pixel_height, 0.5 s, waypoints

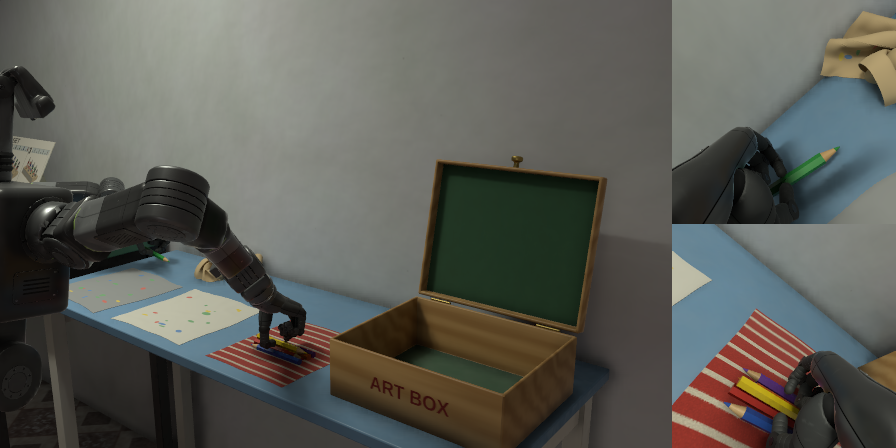R -121 602 1354, 0 100 0, 69 0 72, 13, tips 17 27 107, 18 67 108, 6 44 74, -10 41 64, -21 39 58. L -528 581 1944, 0 100 0, -72 1 -70, 2, tips 18 -34 107, 19 -56 108, 6 -44 64, -10 -42 57, -22 -41 52. Base. Camera 615, 0 25 97, 100 1 0

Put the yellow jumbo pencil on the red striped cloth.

R280340024500500500501t500500500m500500500r500500502l500500501 L153254034500500500498t500496498i501505497m500500500r500501501l501501501
